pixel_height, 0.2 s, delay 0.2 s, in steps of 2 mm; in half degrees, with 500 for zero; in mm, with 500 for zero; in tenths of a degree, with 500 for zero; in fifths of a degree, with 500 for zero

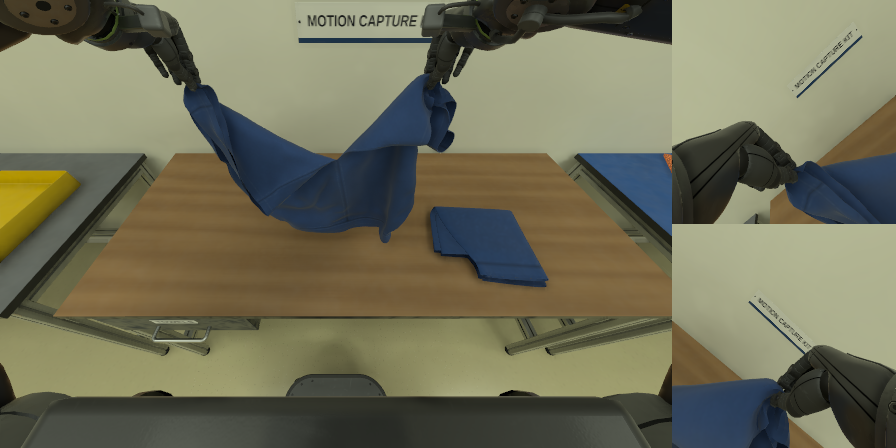R 155 139 409, 0 94 34, 0 -34 94, 0, tips 13 33 105, 17 45 106, 3 42 106, -10 38 102, -23 40 91. L -235 140 409, 0 94 34, 0 34 -94, 0, tips 13 -33 106, 18 -44 106, 4 -44 106, -10 -38 102, -24 -40 92. Base. Head 0 52. Camera 1439, 0 79 62, 100 0 0

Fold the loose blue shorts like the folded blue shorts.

R431077651500500500500t504533482i499481491m501488493r500500500l500500500 L190078650500500500501t505463480i498521490m501510495r500499500l500499500 E500500
